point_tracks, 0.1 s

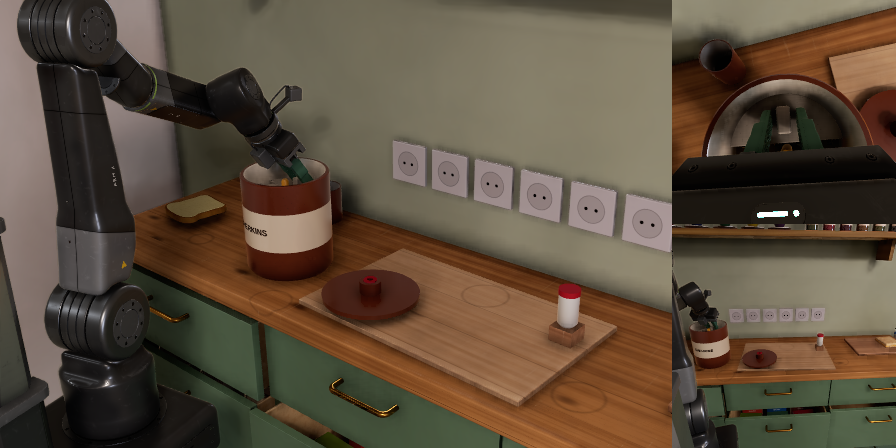R -67 -88 1601, 48 61 63, 61 29 -74, 28. Camera 718, -4 -92 -40
0: (266.4, 133.7, 1.525)
1: (292.6, 173.3, 1.619)
2: (307.3, 179.7, 1.583)

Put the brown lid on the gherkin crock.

0: (265.5, 119.5, 1.511)
1: (292.4, 160.1, 1.605)
2: (307.0, 166.3, 1.569)
